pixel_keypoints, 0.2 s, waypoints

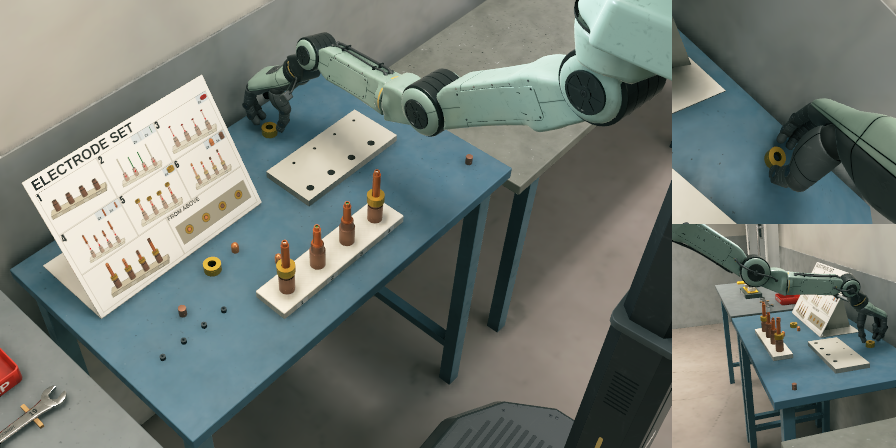R -151 -235 2064, 0 68 74, -83 -41 38, 40, tips 20 27 148, 31 86 150, 8 86 150, -13 49 79. Base. Camera 1402, 0 -68 -74

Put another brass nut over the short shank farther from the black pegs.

R430290506443359506425345505t500503500i500496500m500495500r500500500 B500500500
